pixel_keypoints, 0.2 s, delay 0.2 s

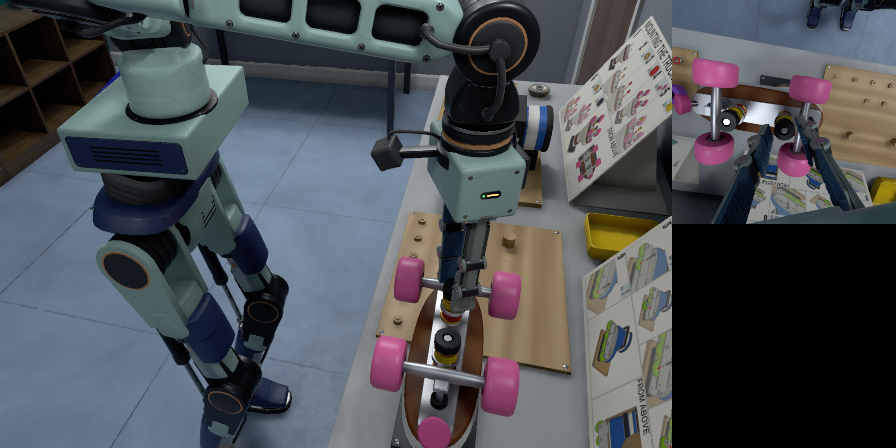R 137 64 600, 5 78 62, -15 -61 78, 36. Base. Camera 684, -4 -78 -63

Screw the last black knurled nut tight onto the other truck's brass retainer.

R630454499642595515596570484 B500500500
